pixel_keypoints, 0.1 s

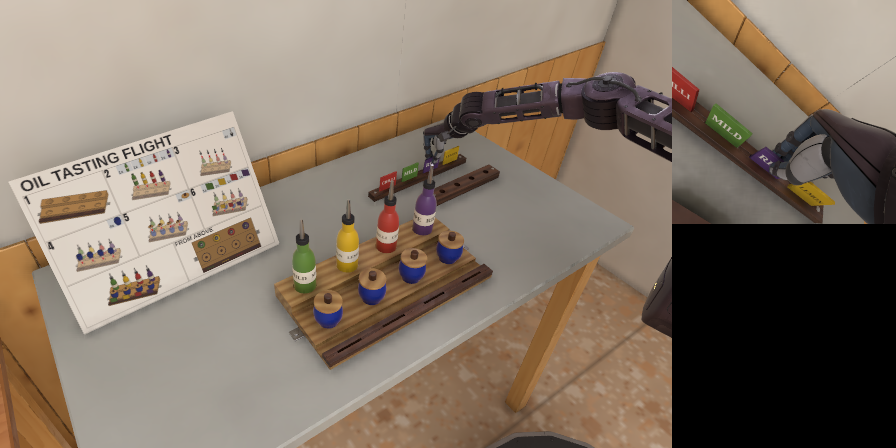R 246 -170 1270, 0 75 66, -55 -55 63, 1, tips 12 30 105, 20 43 106, 6 45 105, -8 34 55, -18 33 50. Base. Camera 766, 0 -75 -66

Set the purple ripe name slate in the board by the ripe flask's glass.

R600335497596399499592395495t502514494i498494497m499497498r500500497l501500499 B500500500
